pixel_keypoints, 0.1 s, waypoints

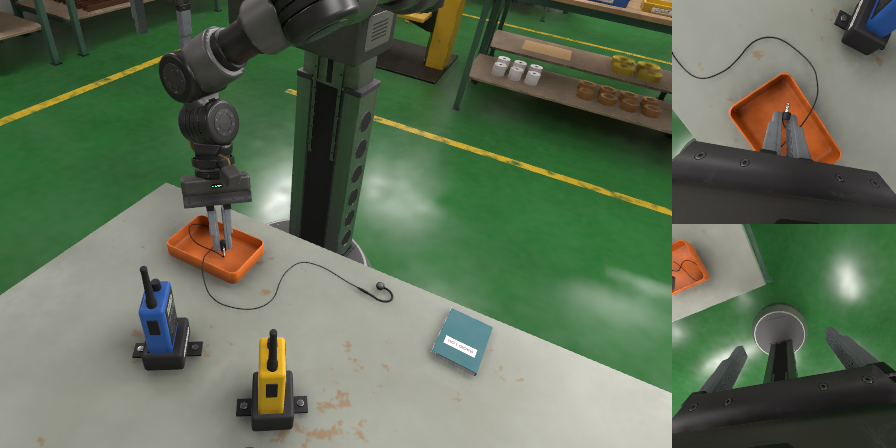R -335 -365 870, -11 76 64, -84 -42 35, 110. L -201 32 796, 3 95 30, -95 12 -30, 8. Camera 599, 11 -76 -64

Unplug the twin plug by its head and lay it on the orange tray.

R318126500 L378430510379530511390528508
